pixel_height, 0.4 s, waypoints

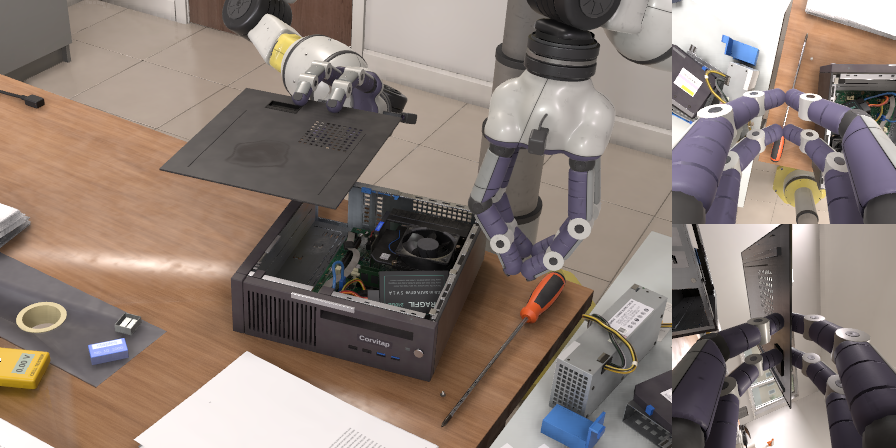R -12 754 1482, -34 -42 -84, 14 -91 40, 0, tips 29 -11 233, 29 11 235, -29 12 235, -29 -15 232. L 261 747 1079, -6 98 -17, -94 0 35, 0, tips 29 12 234, 29 -10 234, -29 -13 234, -29 10 234. Camera 930, 1 55 84, 100 -2 0

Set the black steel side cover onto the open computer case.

R394147149498499501500t500526486i500456473m500457473r500536483 L527251184500500500500t500498499i500503499m500504498r500497499
